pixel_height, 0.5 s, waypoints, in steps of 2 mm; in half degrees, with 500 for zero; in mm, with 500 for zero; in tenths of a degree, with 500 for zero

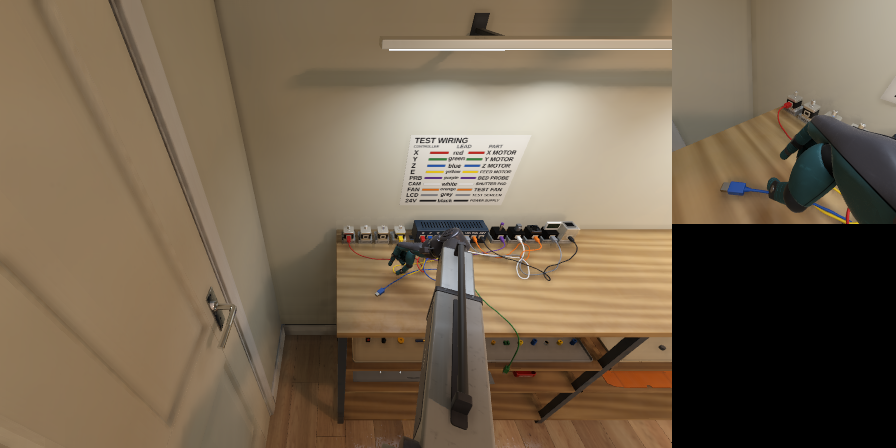R 204 775 705, -45 87 -21, -44 -1 90, 13, tips 15 25 122, 15 70 123, 6 36 87, -8 31 78, -18 32 70. Base. Camera 1704, 0 64 77, 100 0 0

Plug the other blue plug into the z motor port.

R388276454499465500501t500500500i500500500m500500499r500500499l500500500 B500501500
